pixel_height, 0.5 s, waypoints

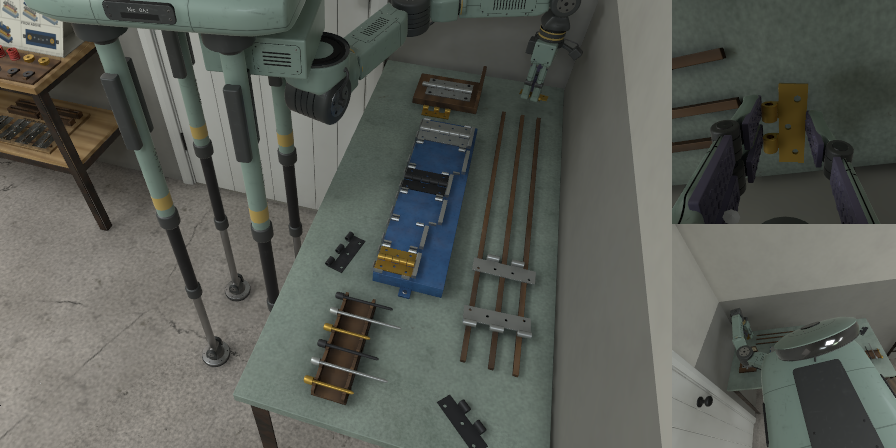R 534 810 1214, -3 100 -6, 48 7 87, 35. Base. Camera 869, 0 75 67, 100 0 0

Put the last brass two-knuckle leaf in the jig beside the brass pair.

R513106080499574500491 B500500500
